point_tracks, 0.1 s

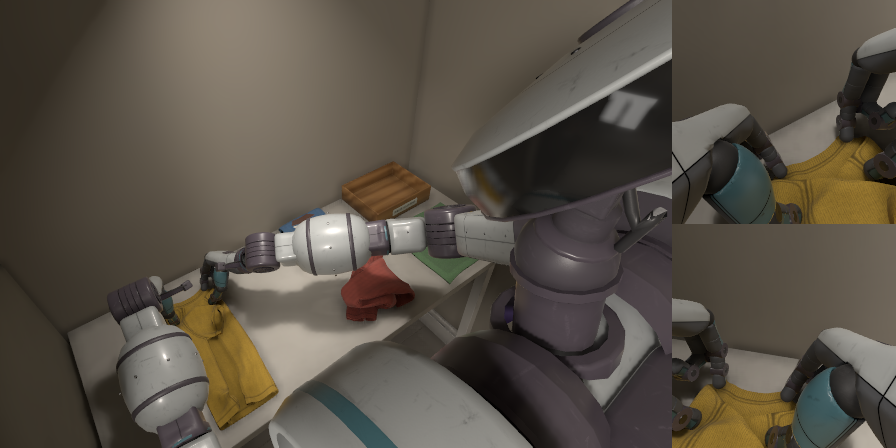R -346 185 1130, -41 82 39, -56 -57 60, 19, tips 23 31 154, 23 86 155, 9 54 93. L -432 231 1082, 12 66 74, 59 56 -59, 20, tips 21 -30 153, 22 -86 155, 8 -54 93. Base. Camera 1701, -2 -73 -68
0: (221.4, 256.1, 1.083)
1: (211.0, 295.7, 1.118)
2: (205.5, 286.2, 1.142)
3: (0.023, 0.031, 0.154)
4: (0.023, 0.086, 0.155)
5: (0.009, 0.054, 0.093)
10: (148.8, 286.1, 0.993)
11: (172.2, 316.5, 1.070)
12: (166.8, 306.1, 1.094)
13: (0.021, -0.030, 0.153)
14: (0.022, -0.086, 0.155)
15: (0.008, -0.054, 0.093)
base: (0.000, 0.000, 0.000)

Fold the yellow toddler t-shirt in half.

0: (221.8, 257.8, 1.084)
1: (211.0, 296.5, 1.121)
2: (206.3, 288.4, 1.141)
3: (0.022, 0.036, 0.154)
4: (0.024, 0.081, 0.155)
5: (0.008, 0.054, 0.093)
10: (149.3, 287.7, 0.993)
11: (172.2, 317.1, 1.072)
12: (167.5, 308.1, 1.093)
13: (0.022, -0.034, 0.153)
14: (0.023, -0.081, 0.155)
15: (0.008, -0.054, 0.094)
